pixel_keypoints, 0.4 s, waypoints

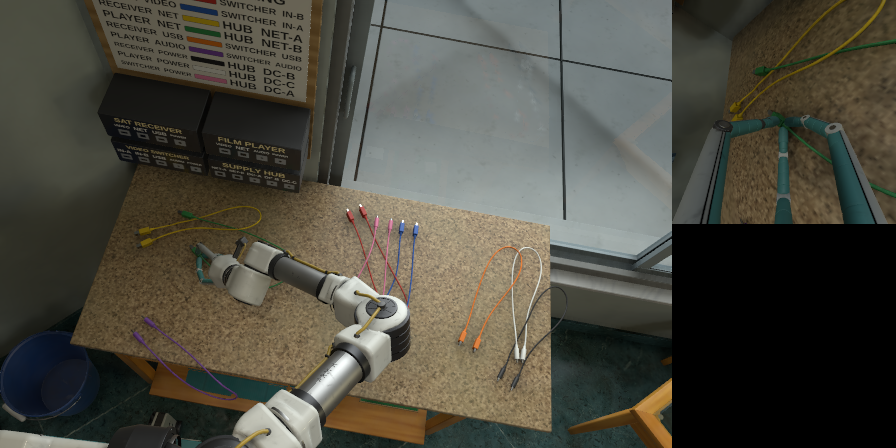R -354 87 1492, -56 -18 81, 42 78 46, 8, tips 0 -15 200, 8 3 201, -8 3 201. Base. Camera 1419, 8 -44 -89

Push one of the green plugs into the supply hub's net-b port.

R384564500364543501368552499t500500499i485499494m515498495 B500500500
